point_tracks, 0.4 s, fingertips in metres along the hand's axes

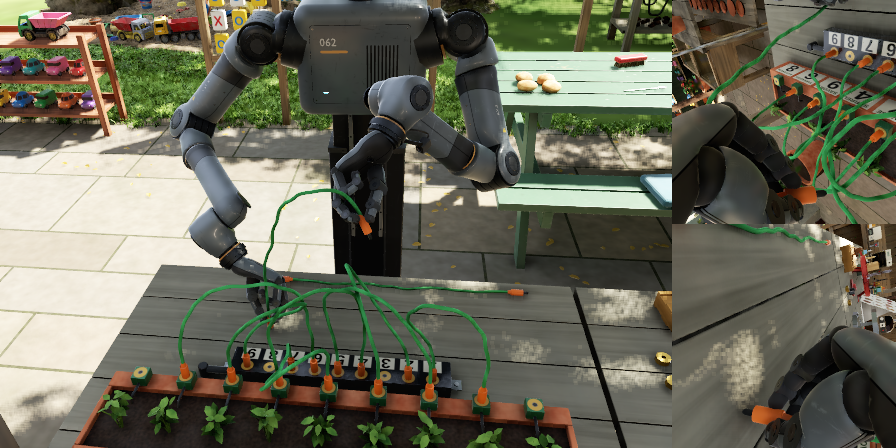R -144 198 1217, 9 100 0, 99 -9 8, 5, tips 16 37 123, 25 60 124, 6 56 124, -13 40 61. L 44 -13 932, 5 88 -47, 90 -25 -37, 4, tips 16 -36 124, 24 -57 125, 6 -56 125, -14 -43 56. Base. Camera 879, -4 -83 -56
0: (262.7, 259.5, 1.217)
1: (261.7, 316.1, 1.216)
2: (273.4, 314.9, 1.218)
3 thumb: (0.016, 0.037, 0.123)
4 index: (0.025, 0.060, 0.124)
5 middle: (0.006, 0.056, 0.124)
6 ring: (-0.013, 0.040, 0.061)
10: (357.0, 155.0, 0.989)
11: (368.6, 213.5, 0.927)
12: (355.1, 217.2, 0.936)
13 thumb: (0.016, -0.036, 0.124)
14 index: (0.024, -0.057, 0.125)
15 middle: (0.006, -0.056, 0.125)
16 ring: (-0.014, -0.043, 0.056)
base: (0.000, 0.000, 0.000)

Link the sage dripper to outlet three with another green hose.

0: (278.9, 247.6, 1.188)
1: (278.5, 305.7, 1.181)
2: (288.2, 304.9, 1.182)
3 thumb: (0.019, 0.057, 0.115)
4 index: (0.024, 0.050, 0.121)
5 middle: (0.006, 0.047, 0.120)
6 ring: (-0.013, 0.041, 0.058)
10: (408.8, 188.9, 0.976)
11: (420.9, 253.5, 0.924)
12: (408.8, 255.3, 0.930)
13 thumb: (0.020, -0.062, 0.113)
14 index: (0.023, -0.042, 0.119)
15 middle: (0.006, -0.043, 0.119)
16 ring: (-0.013, -0.042, 0.057)
